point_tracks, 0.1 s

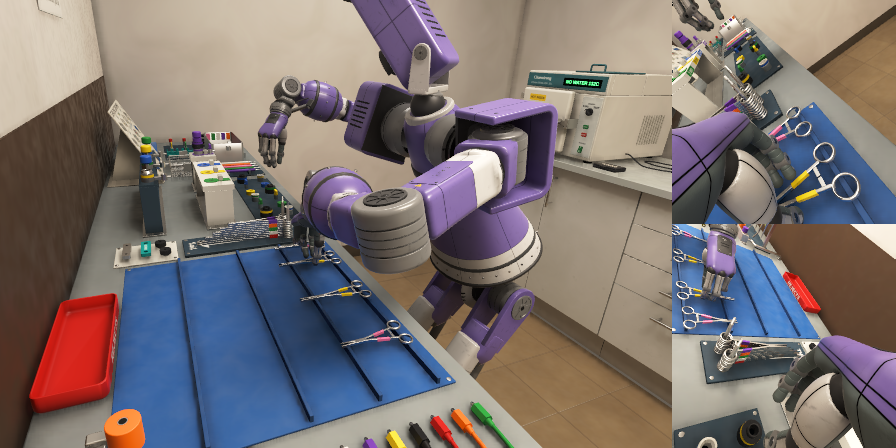R -178 -186 1250, -3 93 37, -38 33 -86, 28, tips 15 25 125, 24 68 125, 6 68 125, -10 40 66. L -55 73 985, -3 93 37, 38 35 -85, 26, tips 15 -26 124, 24 -67 125, 6 -67 125, -10 -40 66. Base. Camera 462, 3 -93 -37
0: (273.6, 118.7, 1.205)
1: (278.6, 158.5, 1.271)
2: (270.4, 161.8, 1.229)
3: (0.015, 0.025, 0.125)
4: (0.024, 0.068, 0.125)
5: (0.006, 0.068, 0.125)
6: (-0.010, 0.040, 0.066)
10: (311.8, 205.8, 0.941)
11: (314.9, 258.7, 0.965)
12: (308.1, 250.4, 1.005)
13: (0.015, -0.026, 0.124)
14: (0.024, -0.067, 0.125)
15: (0.006, -0.067, 0.125)
16: (-0.010, -0.040, 0.066)
base: (0.000, 0.000, 0.000)

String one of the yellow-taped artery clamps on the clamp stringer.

0: (273.5, 118.8, 1.205)
1: (278.5, 158.6, 1.271)
2: (270.3, 161.9, 1.229)
3: (0.015, 0.025, 0.124)
10: (311.5, 209.2, 0.944)
11: (314.0, 261.2, 0.972)
12: (308.4, 254.1, 1.005)
13: (0.015, -0.030, 0.124)
14: (0.024, -0.062, 0.125)
15: (0.006, -0.063, 0.125)
